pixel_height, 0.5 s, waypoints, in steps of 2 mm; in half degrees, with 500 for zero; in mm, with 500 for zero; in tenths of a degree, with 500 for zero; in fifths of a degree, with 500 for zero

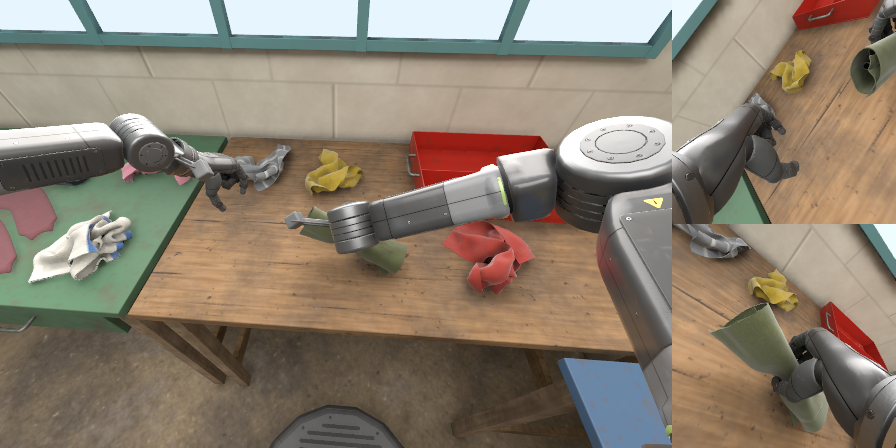R 30 508 403, 2 99 10, 15 -10 98, 29, tips 16 28 123, 20 73 126, 3 71 125, -13 71 121, -28 69 109. L -238 439 465, 0 100 0, -51 0 -86, 31, tips 15 -15 124, 15 -79 125, 6 -43 75, -10 -40 66, -22 -39 60. Base. Head 4 46. Camera 1373, 0 75 66, 100 0 0

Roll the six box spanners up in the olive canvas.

R348236433500500500486t501519495i500486497m501494499r500498500l500499500 L232197467500500500501t500500500i500500500m500500500r500500500l500500499 B500500500 E500500
